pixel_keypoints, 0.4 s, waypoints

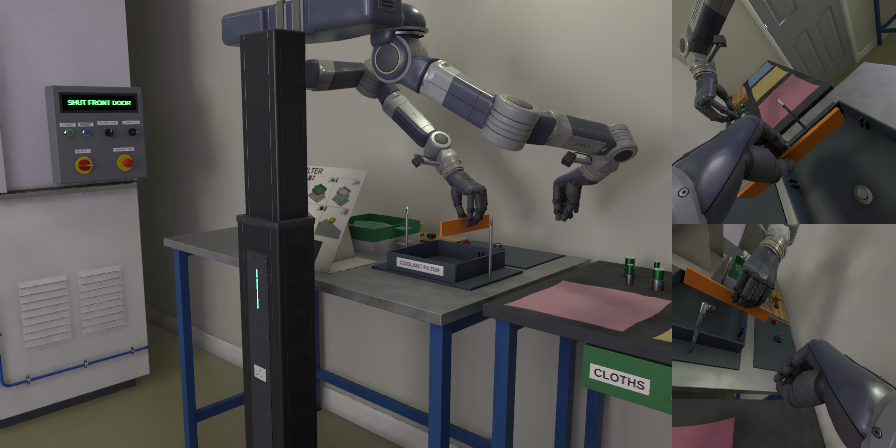R 560 -20 1525, -5 94 34, -32 -34 89, 0, tips 14 43 123, 22 52 126, 4 50 125, -12 51 122, -28 53 110. L 346 -6 1634, 6 100 6, -55 -2 84, 0, tips 16 -40 124, 21 -55 125, 4 -53 125, -12 -51 121, -27 -52 108. Base. Camera 1270, -1 -99 -17

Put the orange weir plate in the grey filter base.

R731416493725489492718485492t501502499i500498500m500500500r499500500l500500500 L623441481621510482627510481t500459477i497527484m501511494r501505498l500500500 B500500500
